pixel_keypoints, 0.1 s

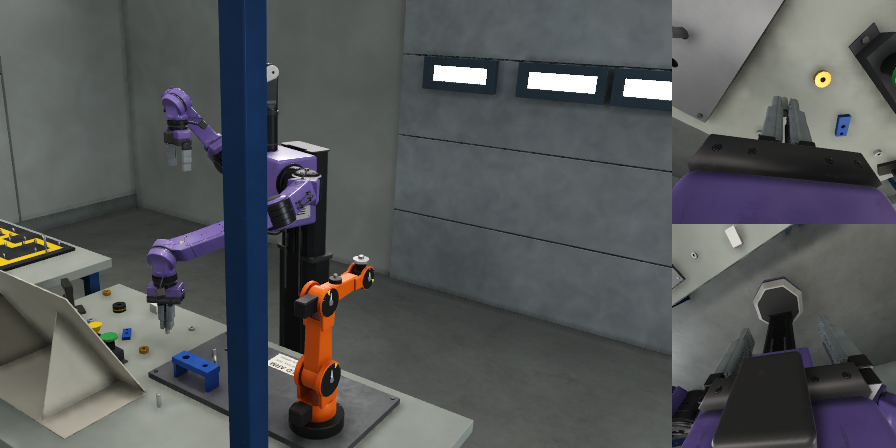R -532 -202 2156, -3 95 31, -64 -25 73, 94. L -485 286 1819, -4 95 30, -100 -5 5, 10. Base. Camera 925, 3 -95 -31

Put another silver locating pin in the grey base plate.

R342358500352415500336406500 L350589494348646494356647495 B500500500
